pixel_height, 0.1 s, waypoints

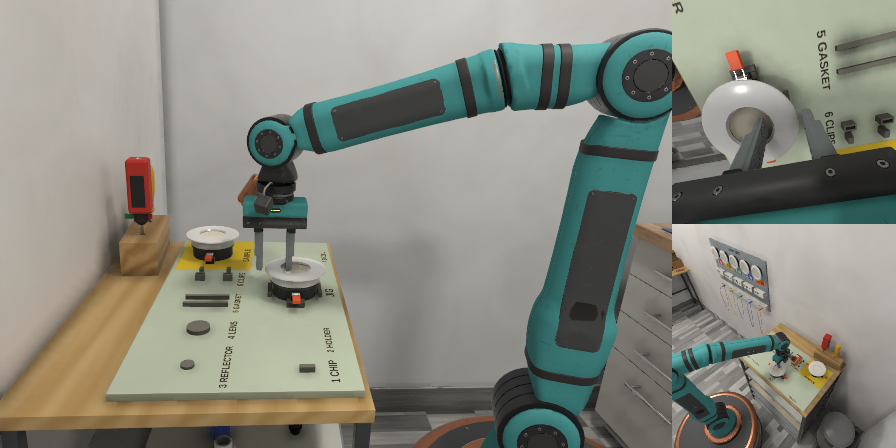R -92 347 856, 0 100 0, -99 0 -11, 41. Camera 418, 2 30 95, 100 -6 0

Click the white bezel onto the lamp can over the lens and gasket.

R273262070500499500497
